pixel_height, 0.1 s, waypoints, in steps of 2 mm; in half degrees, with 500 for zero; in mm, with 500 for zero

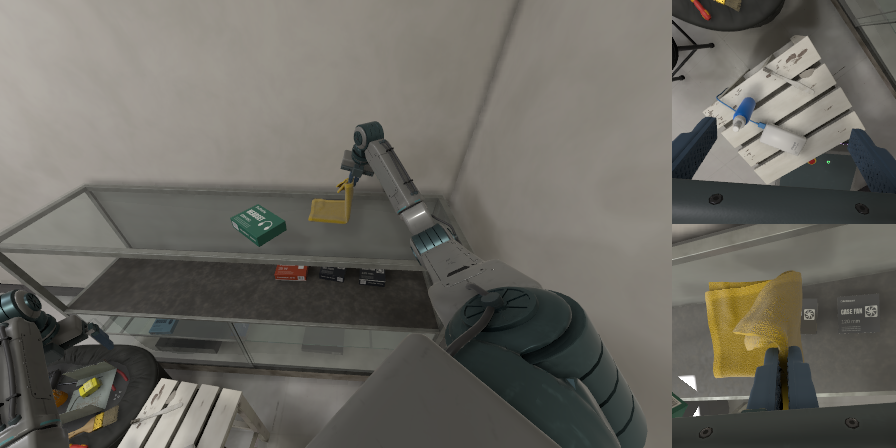R 60 427 780, -17 92 36, 97 21 -9, 6. L -625 627 252, 0 100 0, 75 0 67, 110. Camera 1617, 0 62 78, 100 0 0

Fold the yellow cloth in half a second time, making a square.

R351181595500500500494 L077360495500500500500
